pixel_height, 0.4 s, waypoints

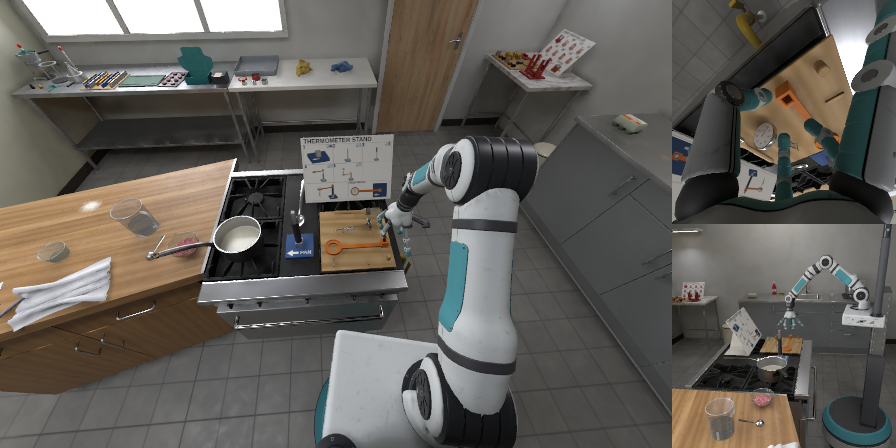R 218 777 565, -14 99 -1, -99 -14 -8, 56, tips 0 -36 147, 113 -37 129, 21 29 146, -21 29 146, -112 -37 129. Base. Head 8 52. Camera 908, 0 79 61, 100 0 0

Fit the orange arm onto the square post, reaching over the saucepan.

R391232119500500500501t500500500i500500500m500500500r500500500l500500500 B500500500 E499500
